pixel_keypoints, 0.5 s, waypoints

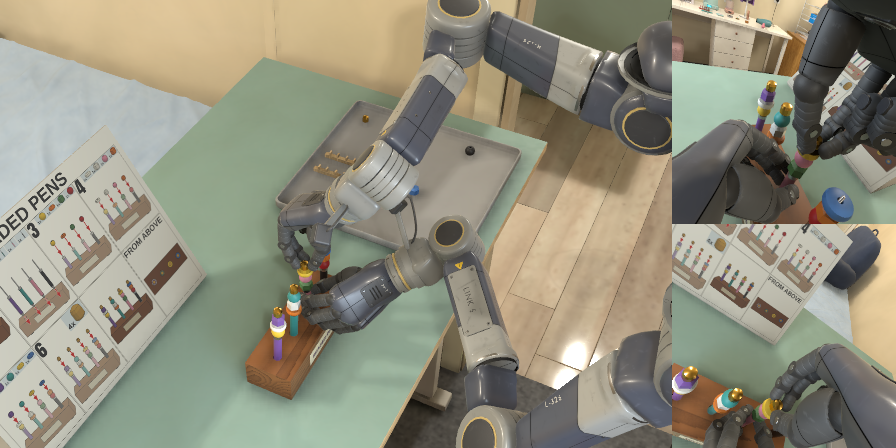R -43 54 1313, 0 72 69, -84 -38 39, 4, tips 13 37 124, 24 58 125, 7 54 125, -10 40 63, -21 40 57. L -38 106 1360, -69 10 72, 54 -59 60, 6, tips 15 -38 124, 21 -59 126, 4 -59 126, -12 -53 122, -27 -54 109. Base. Camera 1111, 0 -72 -70

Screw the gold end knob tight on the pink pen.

R468465499473562498466549500t504505500i500497499m500498500r499502497l500500499 L531598500477598498471610501t502485495i499512496m501507497r500500500l500499500 B500500500
